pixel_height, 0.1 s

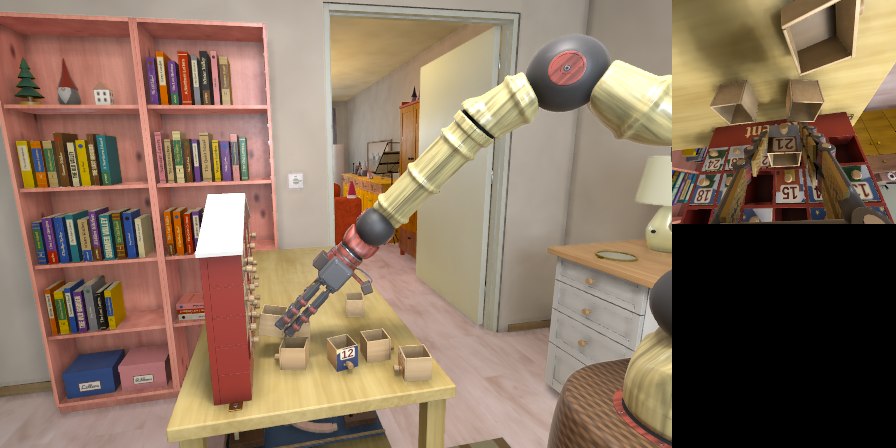R -110 356 740, -69 73 -2, 4 0 -100, 49. Base. Camera 448, 0 19 98, 100 2 0

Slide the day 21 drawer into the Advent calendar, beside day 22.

R284318090500500500494 B500500500
